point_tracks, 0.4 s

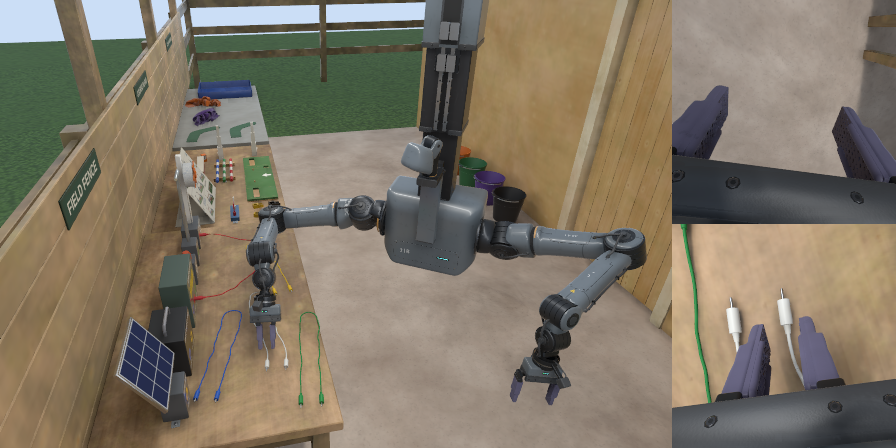R -218 379 1486, 4 100 -5, -100 4 -7, 28. L 560 495 1351, -11 91 40, -99 -10 -4, 94. Base. Camera 1127, 0 -87 -50
0: (264.4, 305.2, 1.492)
1: (273.5, 343.2, 1.487)
2: (258.0, 344.1, 1.484)
10: (542.5, 362.8, 1.304)
11: (511.2, 394.5, 1.349)
12: (550.2, 397.8, 1.353)
base: (0.000, 0.000, 0.000)

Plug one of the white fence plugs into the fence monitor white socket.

0: (264.6, 318.3, 1.489)
1: (273.6, 356.4, 1.484)
2: (258.2, 357.3, 1.481)
10: (542.6, 362.8, 1.303)
11: (511.3, 394.5, 1.349)
12: (550.3, 397.9, 1.353)
